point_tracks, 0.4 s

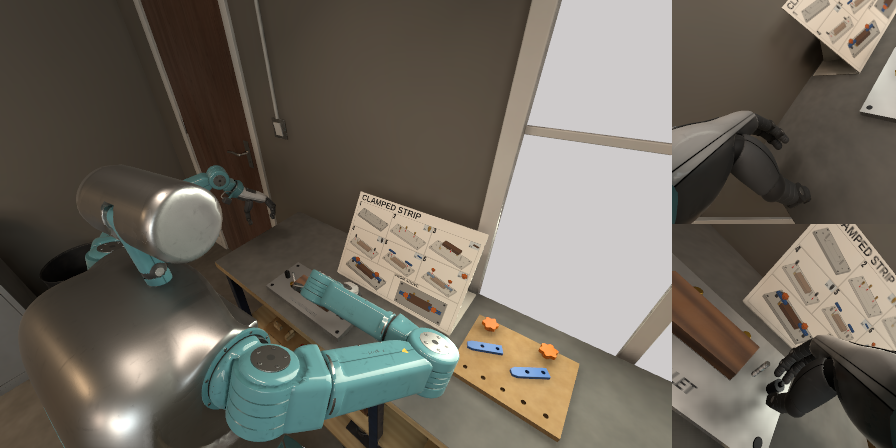R 32 258 893, 8 82 56, 67 -46 59, 25, tips 15 27 125, 24 66 125, 6 67 126. L -285 -22 1150, 7 82 56, -88 32 -35, 69, tips 15 -5 125, 24 -88 126, 7 -88 126. Base. Camera 760, -7 -82 -56
0: (343.4, 281.1, 0.825)
1: (340.9, 314.9, 0.879)
2: (350.7, 305.4, 0.906)
3: (0.015, 0.027, 0.125)
4: (0.024, 0.066, 0.125)
5: (0.006, 0.067, 0.126)
10: (253.4, 189.2, 1.083)
11: (249.0, 220.8, 1.134)
12: (271.5, 213.6, 1.166)
13: (0.015, -0.005, 0.125)
14: (0.024, -0.088, 0.126)
15: (0.007, -0.088, 0.126)
base: (0.000, 0.000, 0.000)

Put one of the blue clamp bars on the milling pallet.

0: (349.8, 274.3, 0.800)
1: (346.5, 309.4, 0.855)
2: (356.9, 300.0, 0.880)
3: (0.016, 0.026, 0.125)
4: (0.024, 0.067, 0.125)
10: (253.4, 189.2, 1.083)
11: (249.0, 220.8, 1.135)
12: (271.5, 213.6, 1.166)
14: (0.024, -0.089, 0.126)
